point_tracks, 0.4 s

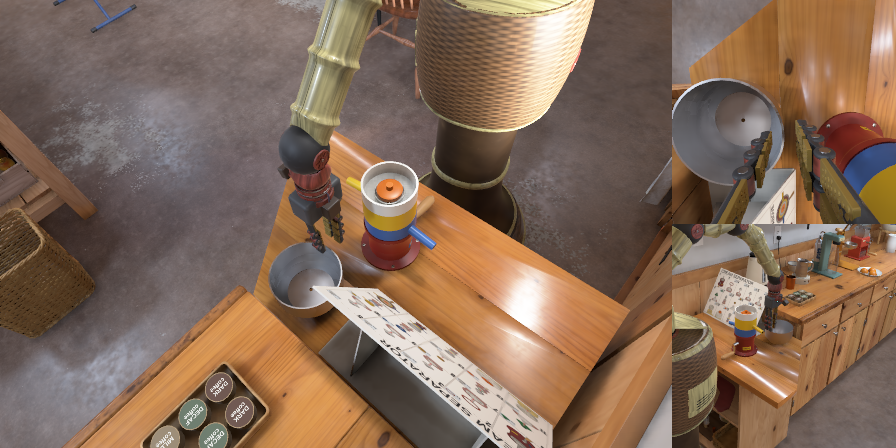R -20 31 936, 11 55 83, 67 -66 34, 30. Base. Camera 921, -11 -54 -83
0: (317.6, 204.9, 0.836)
1: (317.8, 245.5, 0.927)
2: (333.6, 229.9, 0.945)
base: (0.000, 0.000, 0.000)

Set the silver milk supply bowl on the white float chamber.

0: (322.0, 219.9, 0.873)
1: (321.8, 257.5, 0.964)
2: (336.9, 242.3, 0.981)
